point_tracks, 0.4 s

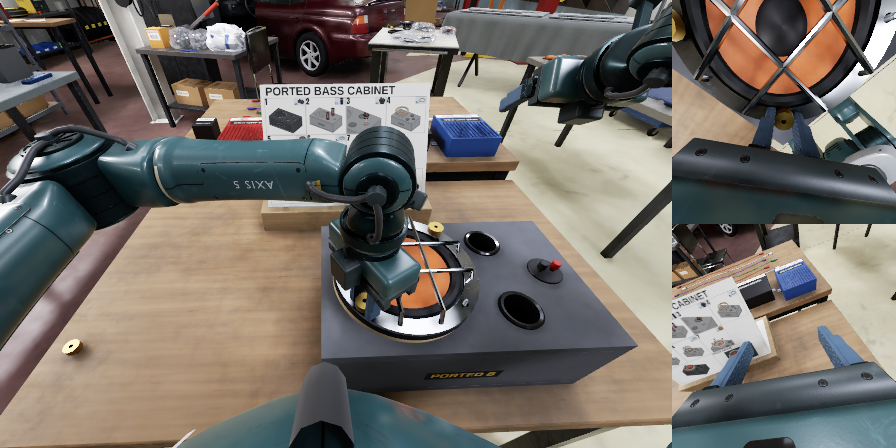R 328 -191 442, 9 -14 99, 99 10 -8, 90. L 40 108 381, 1 74 67, 54 56 -63, 25. Base. Head -2 43. Camera 536, 0 -74 -68
0: (602.3, 76.6, 0.324)
1: (502.3, 102.9, 0.447)
2: (574.0, 107.4, 0.438)
10: (370.4, 239.9, 0.300)
11: (373.9, 312.7, 0.366)
12: (354.6, 289.0, 0.395)
base: (0.000, 0.000, 0.000)
head: (-0.035, 0.744)

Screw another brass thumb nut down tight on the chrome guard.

0: (602.1, 76.6, 0.324)
1: (502.2, 102.9, 0.447)
2: (573.9, 107.4, 0.438)
10: (369.9, 240.3, 0.301)
11: (359.6, 313.2, 0.367)
12: (366.6, 289.1, 0.395)
